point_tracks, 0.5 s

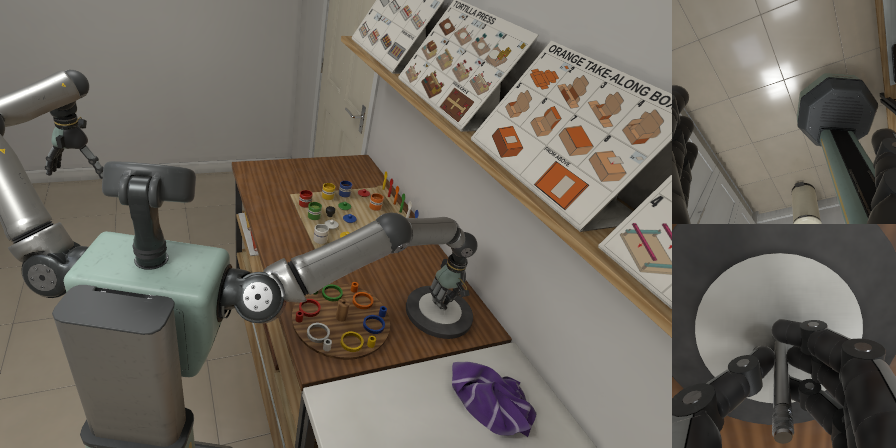R 344 250 1529, -15 81 57, -94 7 -35, 8, tips 0 -16 146, 23 1 144, 0 10 147, -23 -2 143. L -779 -161 1422, -12 81 58, 99 14 0, 126, tips 0 76 145, 23 -74 147, 0 -74 147, -23 -74 147. Base. Camera 1104, 12 -81 -58
0: (452.0, 272.6, 1.460)
1: (444.8, 299.8, 1.534)
2: (437.5, 300.9, 1.524)
3: (0.000, -0.016, 0.146)
4: (0.023, 0.001, 0.144)
5: (0.000, 0.010, 0.147)
6: (-0.023, -0.002, 0.143)
10: (68.1, 132.9, 1.352)
11: (100.4, 173.0, 1.422)
12: (52.5, 166.0, 1.422)
13: (0.000, 0.076, 0.145)
14: (0.023, -0.074, 0.147)
15: (0.000, -0.074, 0.147)
16: (-0.023, -0.074, 0.147)
base: (0.000, 0.000, 0.000)

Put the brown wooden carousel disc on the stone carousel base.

0: (453.4, 268.9, 1.452)
1: (449.2, 296.0, 1.530)
2: (435.5, 298.0, 1.512)
3: (0.000, -0.027, 0.146)
4: (0.023, 0.022, 0.147)
5: (0.000, 0.023, 0.147)
6: (-0.023, 0.022, 0.146)
10: (68.2, 133.0, 1.352)
11: (100.5, 173.0, 1.422)
12: (52.6, 166.0, 1.422)
